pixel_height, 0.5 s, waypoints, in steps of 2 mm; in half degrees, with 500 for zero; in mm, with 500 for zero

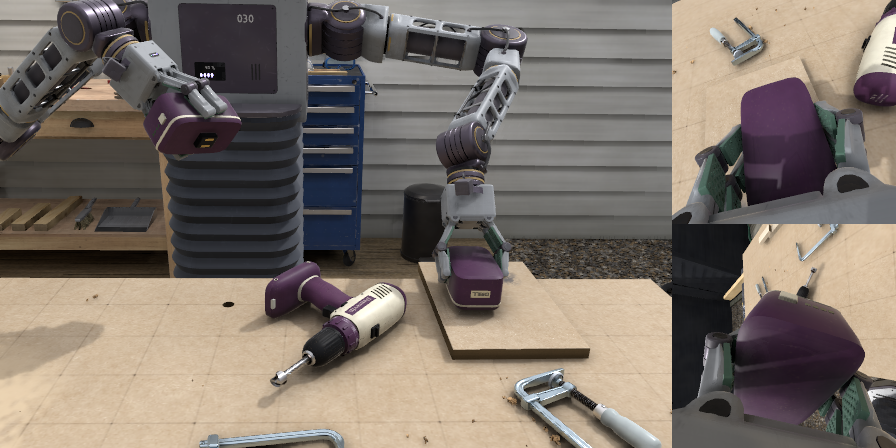R -207 200 918, 72 63 -29, -55 77 31, 79. L 231 430 908, 1 76 -65, -100 0 -1, 80. Camera 1324, 1 36 93, 100 -2 0

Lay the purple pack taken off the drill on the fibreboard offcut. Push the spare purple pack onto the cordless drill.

R199122566496498499490 L470275444501500500490
